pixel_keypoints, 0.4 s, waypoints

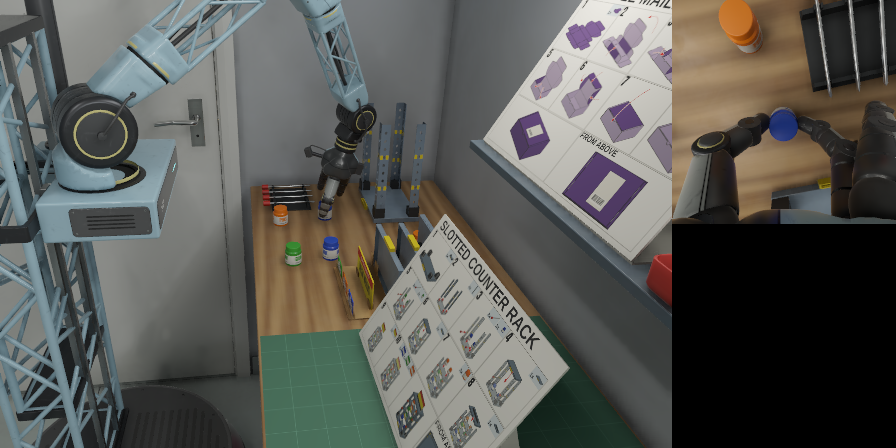R -30 -54 1575, -30 84 46, 11 -44 89, 34, tips 0 -30 176, 30 110 169, 0 27 178, -30 111 168. Base. Camera 1509, 3 -89 -45

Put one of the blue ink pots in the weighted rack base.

R501411497488472502490463494t500514496i500492504m500479493r500493504 B500500500
